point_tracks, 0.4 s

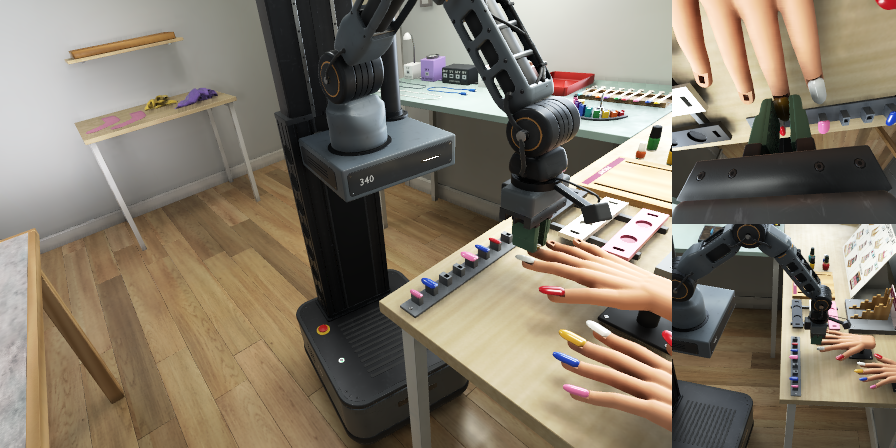R 317 24 648, 15 85 51, -81 40 -42, 15. Base. Camera 1271, -15 -85 -51
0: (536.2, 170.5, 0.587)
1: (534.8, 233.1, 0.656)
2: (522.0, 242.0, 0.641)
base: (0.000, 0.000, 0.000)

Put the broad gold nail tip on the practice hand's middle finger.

0: (533.3, 176.4, 0.595)
1: (529.6, 239.5, 0.661)
2: (522.3, 244.6, 0.652)
